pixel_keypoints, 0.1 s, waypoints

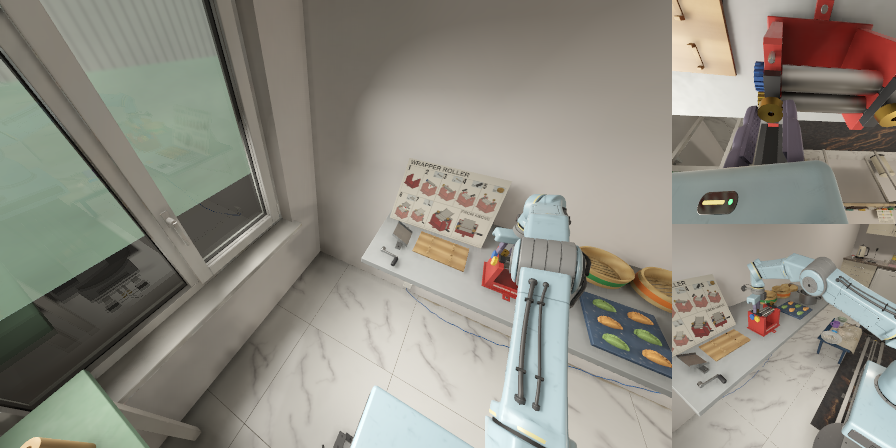R 612 98 788, 0 74 68, 97 16 -18, 27. Base. Camera 749, 0 -74 -67

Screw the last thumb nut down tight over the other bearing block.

R691504495666538501678545490 B500500500
